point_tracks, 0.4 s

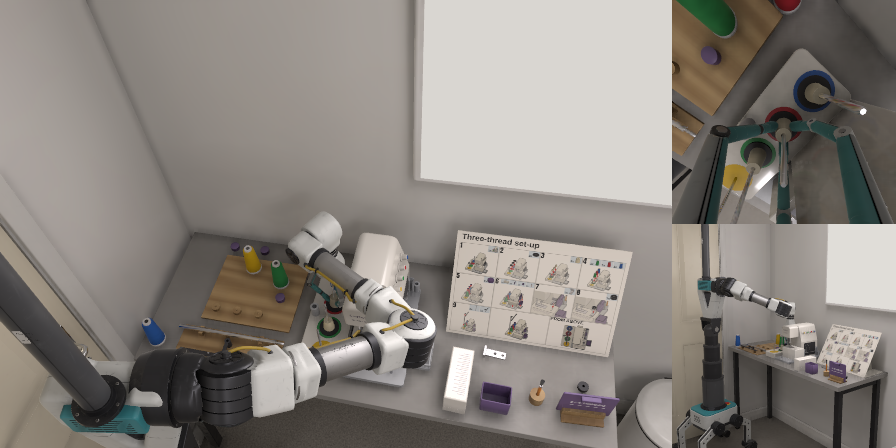R -4 206 1713, 10 65 75, 99 -2 -12, 20, tips 0 -16 199, 14 8 199, -15 8 199. Base. Camera 2281, -9 -63 -77
0: (329.0, 271.7, 1.623)
1: (326.5, 297.1, 1.715)
2: (340.7, 297.0, 1.711)
3: (0.000, -0.016, 0.199)
4: (0.014, 0.008, 0.199)
5: (-0.015, 0.008, 0.199)
base: (0.000, 0.000, 0.000)

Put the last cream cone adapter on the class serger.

0: (328.7, 271.5, 1.621)
1: (325.9, 296.9, 1.714)
2: (340.9, 296.8, 1.709)
3: (0.000, -0.018, 0.199)
5: (-0.015, 0.008, 0.200)
